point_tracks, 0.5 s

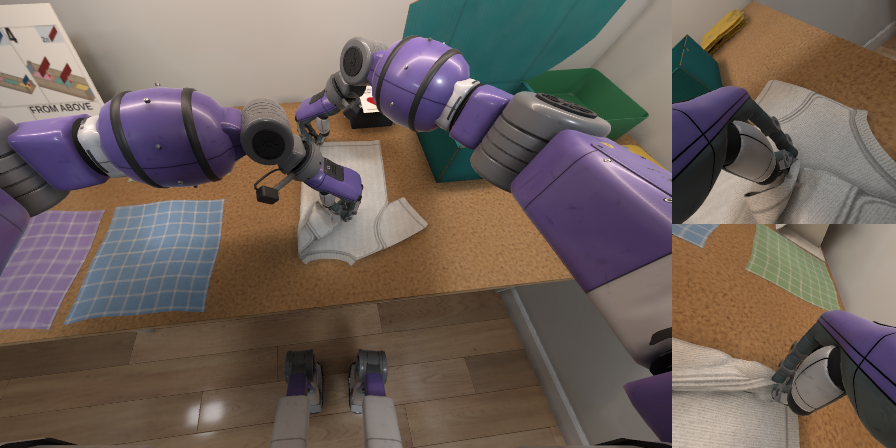R -54 -203 572, -1 47 88, -96 -24 12, 0, tips 15 42 123, 21 56 125, 4 54 124, -13 50 121. L 9 -22 474, 0 47 88, -100 0 0, 0, tips 17 -52 120, 23 -59 127, 3 -46 122, -12 -47 122. Base. Head 0 62. Camera 443, 0 -47 -88
0: (309.3, 98.1, 0.465)
1: (317.6, 144.1, 0.570)
2: (310.1, 142.5, 0.573)
3: (0.015, 0.042, 0.123)
4: (0.021, 0.056, 0.125)
5: (0.004, 0.054, 0.124)
6: (-0.013, 0.050, 0.121)
10: (340.6, 175.2, 0.368)
11: (334.7, 212.5, 0.474)
12: (344.1, 212.5, 0.474)
13: (0.017, -0.052, 0.120)
14: (0.023, -0.059, 0.127)
15: (0.003, -0.046, 0.122)
16: (-0.012, -0.047, 0.122)
base: (0.000, 0.000, 0.000)
head: (0.000, 1.083)

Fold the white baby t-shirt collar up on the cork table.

0: (310.9, 99.1, 0.470)
1: (318.8, 144.5, 0.575)
2: (311.4, 143.0, 0.577)
3: (0.016, 0.050, 0.119)
4: (0.021, 0.048, 0.123)
5: (0.004, 0.052, 0.123)
6: (-0.013, 0.051, 0.121)
10: (341.9, 176.7, 0.371)
11: (335.8, 213.4, 0.477)
12: (345.1, 213.4, 0.477)
13: (0.021, -0.081, 0.099)
14: (0.019, -0.028, 0.112)
15: (0.004, -0.041, 0.118)
